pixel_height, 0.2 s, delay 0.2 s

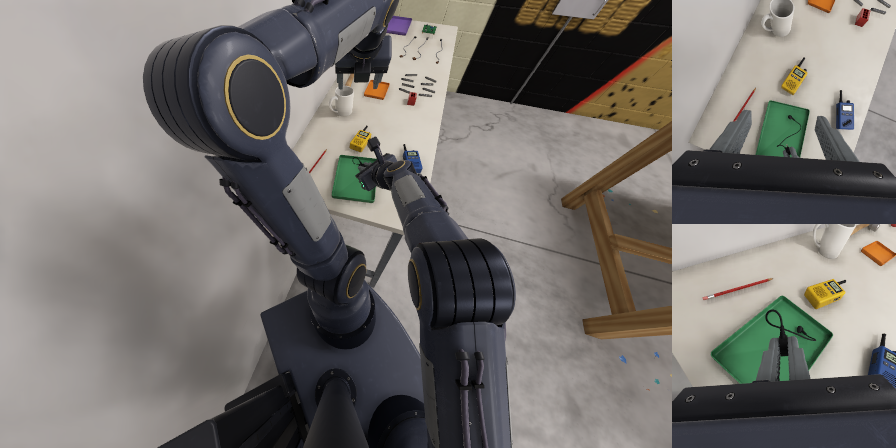R 89 545 517, -28 61 74, 81 -27 52, 9. L 55 321 586, 1 85 52, 100 -1 0, 76. Camera 660, 0 87 50, 100 0 0

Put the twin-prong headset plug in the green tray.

R360181074467501487491 L357082339
